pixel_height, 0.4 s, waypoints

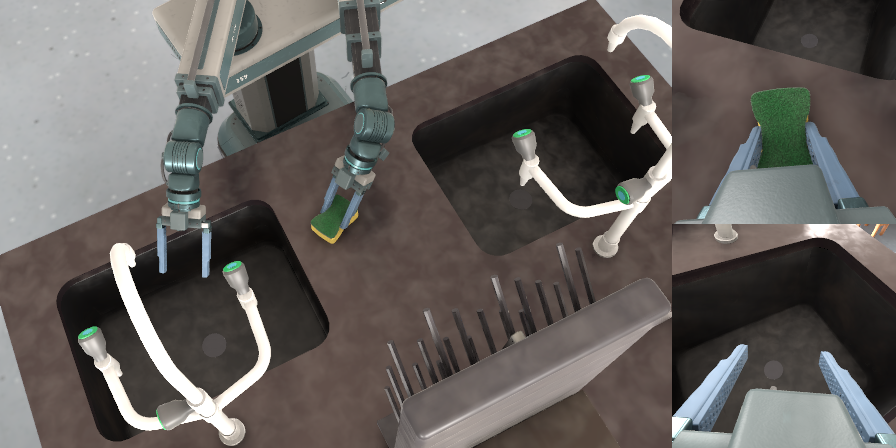R -382 1380 565, -9 68 -72, -99 0 12, 80. L -68 1413 697, -37 82 -44, -77 0 64, 45. Camera 1438, -4 90 43, 100 5 0

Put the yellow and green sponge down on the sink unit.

R183268057500500500500 L334215024500500500499
